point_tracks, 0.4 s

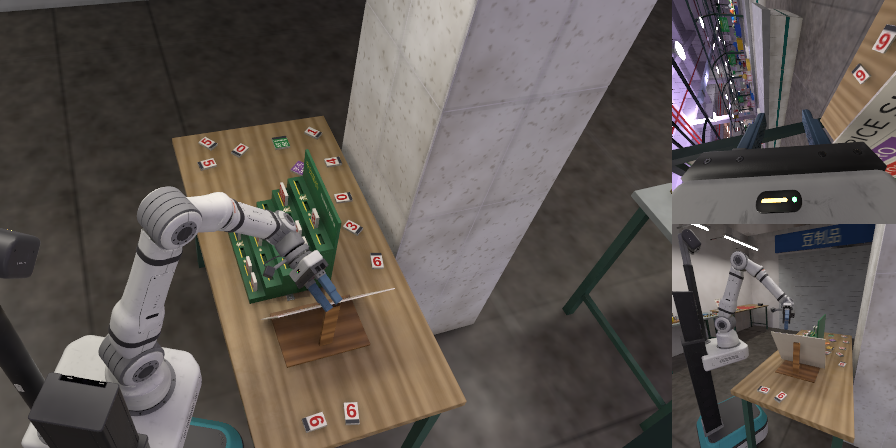R -11 188 1448, 59 80 -13, -38 41 83, 52. Base. Camera 1572, 11 -63 -77
0: (301.5, 261.0, 1.463)
1: (336.1, 296.4, 1.418)
2: (325.0, 305.5, 1.477)
base: (0.000, 0.000, 0.000)

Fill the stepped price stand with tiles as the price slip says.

0: (332.7, 292.9, 1.422)
1: (348.0, 344.4, 1.387)
2: (346.3, 338.4, 1.459)
